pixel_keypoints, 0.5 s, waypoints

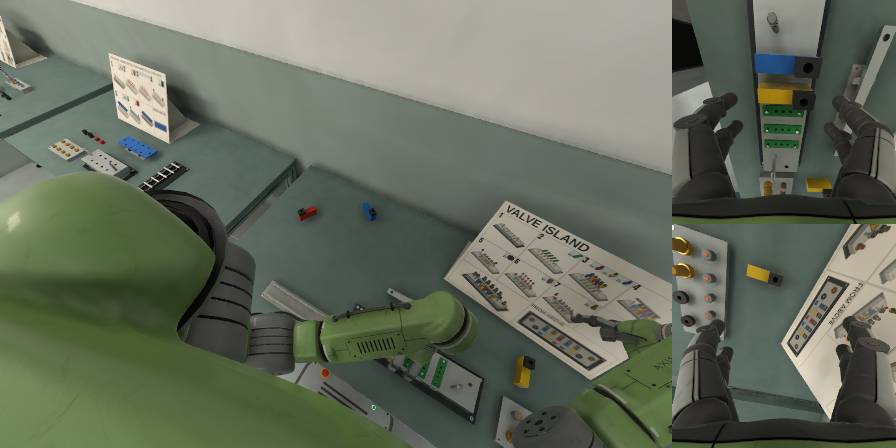R 561 283 531, 0 57 82, 23 -80 55, 126, tips 18 -74 147, 18 74 147, -18 74 147, -18 -74 147. L 177 301 609, 0 57 82, 50 -71 49, 106, tips 18 62 147, 18 -60 147, -18 -59 147, -18 59 147. Base. Camera 769, 0 -57 -82

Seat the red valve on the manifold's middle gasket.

R817681500771755500747643500t500500500i500500500m500500500r500500500 L553593567542585558547653554t500499500i500500500m500500500r500500500 B500500500
